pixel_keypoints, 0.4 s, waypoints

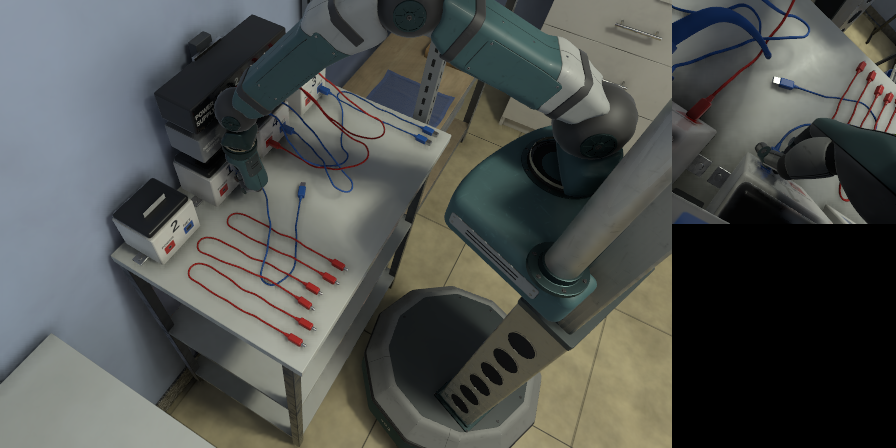R -215 -98 1030, -56 11 82, 56 77 29, 0, tips 55 49 113, 20 45 119, 6 39 69. Base. Camera 841, 5 -56 -82

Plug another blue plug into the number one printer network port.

R425415500t518502492i500498499m500502515 B500500500
